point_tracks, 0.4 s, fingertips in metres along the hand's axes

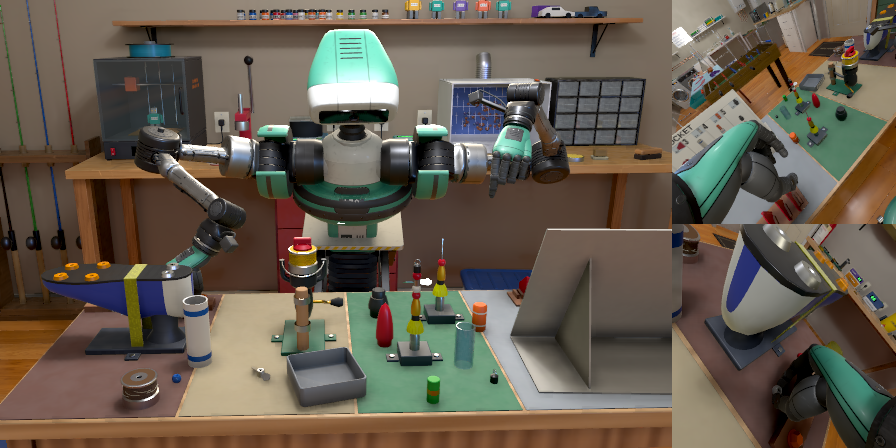R -315 180 1239, -1 94 34, -93 11 -35, 3, tips 15 32 124, 16 56 126, 6 44 67, -10 40 59, -21 40 54. L 334 -75 1275, -16 93 33, 30 -28 91, 15, tips 16 -26 124, 15 -68 126, 7 -43 74, -10 -40 66, -21 -39 60. Base. Camera 545, -1 -96 -29
0: (177.6, 256.4, 1.199)
1: (187.6, 309.2, 1.243)
2: (176.4, 311.0, 1.235)
3 thumb: (0.015, 0.032, 0.124)
4 index: (0.016, 0.056, 0.126)
5 middle: (0.006, 0.044, 0.067)
6 ring: (-0.010, 0.040, 0.059)
7 little: (-0.021, 0.040, 0.054)
10: (506.9, 132.5, 1.235)
11: (493.0, 186.1, 1.291)
12: (492.0, 189.7, 1.259)
13 thumb: (0.016, -0.026, 0.124)
14 index: (0.015, -0.068, 0.126)
15 middle: (0.007, -0.043, 0.074)
16 ring: (-0.010, -0.040, 0.066)
17 little: (-0.021, -0.039, 0.060)
base: (0.000, 0.000, 0.000)

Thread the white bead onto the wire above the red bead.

0: (177.7, 246.5, 1.194)
1: (187.0, 300.1, 1.237)
2: (177.1, 301.6, 1.230)
3 thumb: (0.016, 0.040, 0.123)
4 index: (0.018, 0.049, 0.123)
5 middle: (0.006, 0.044, 0.065)
6 ring: (-0.010, 0.042, 0.058)
7 little: (-0.022, 0.042, 0.052)
13 thumb: (0.016, -0.027, 0.124)
14 index: (0.015, -0.068, 0.125)
17 little: (-0.022, -0.039, 0.059)
